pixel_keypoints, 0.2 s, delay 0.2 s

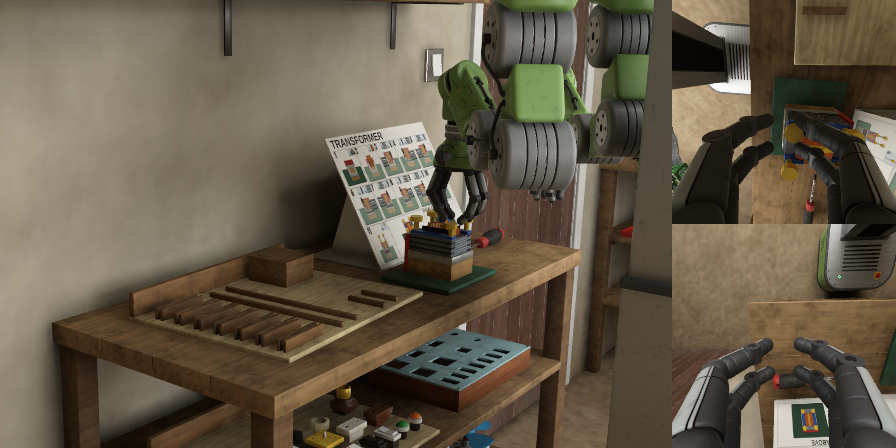R 480 -67 2136, -2 97 22, -59 17 -79, 22, tips 18 -19 147, 18 19 147, -18 19 147, -18 -19 146. L 234 -17 1841, -2 97 22, -83 -14 54, 22, tips 19 19 147, 18 -19 146, -18 -19 147, -18 19 147. Base. Camera 536, 2 -97 -22

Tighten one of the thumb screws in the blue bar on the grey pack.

R714376500715452501705456499t500499500i500500500m500500500r500500501 L620395500609486491625485509t500500500i500501500m500500500r500499500 B500500500
